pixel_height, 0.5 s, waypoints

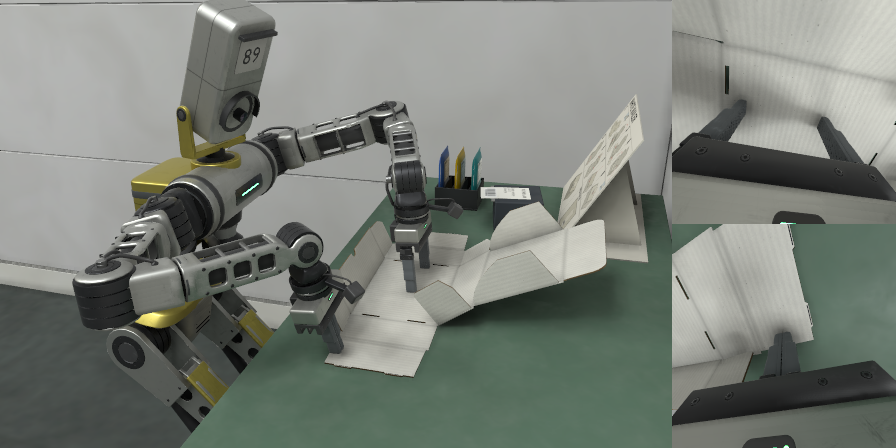R -26 645 1004, 23 96 13, -38 21 -90, 0. L 143 646 1258, 9 99 -4, -35 0 -94, 100. Base. Camera 661, -1 39 92, 100 4 0

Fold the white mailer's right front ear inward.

R307319043510491507505 L415279003500501502501 B500500500
